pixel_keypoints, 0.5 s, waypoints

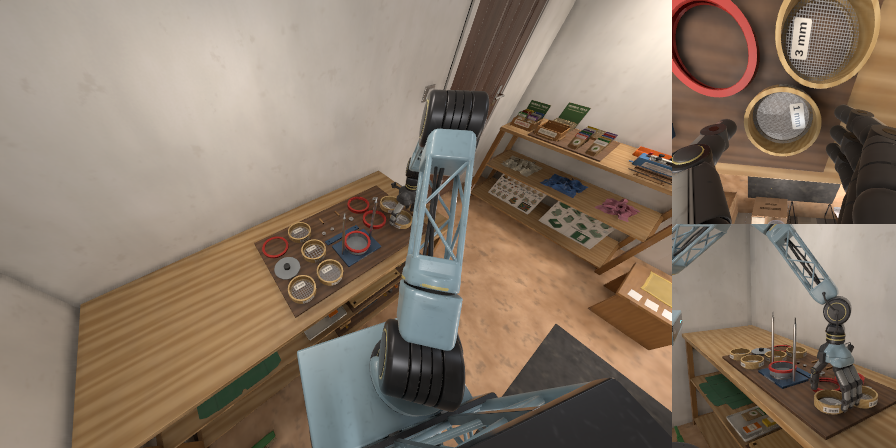R 341 -47 1141, 0 67 74, 78 -47 42, 129, tips 0 -78 176, 30 75 178, 0 75 178, -30 75 178. Head -17 48. Camera 884, 0 -67 -74

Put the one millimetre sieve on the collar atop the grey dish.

R570463514556498516573480510t500504500i500498500m500498500r500498500
